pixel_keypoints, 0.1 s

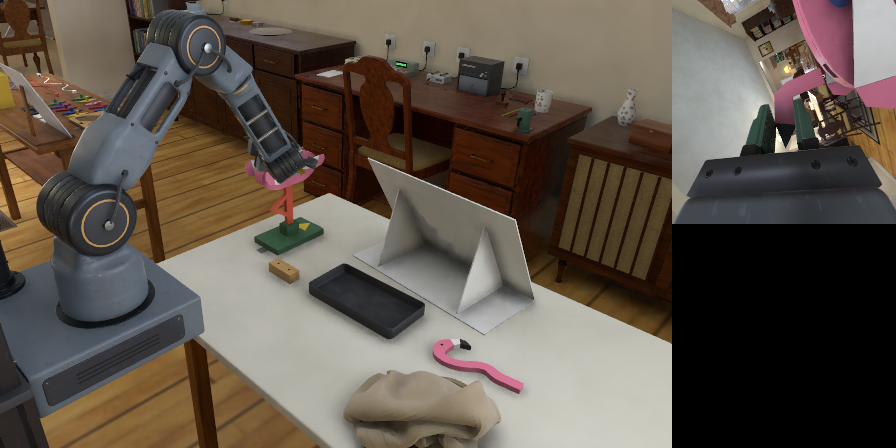R -176 -197 1349, -35 -35 87, -18 93 31, 25. Base. Camera 1556, 1 -88 -47

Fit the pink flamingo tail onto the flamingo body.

R440395501427371504426384498 B500500500
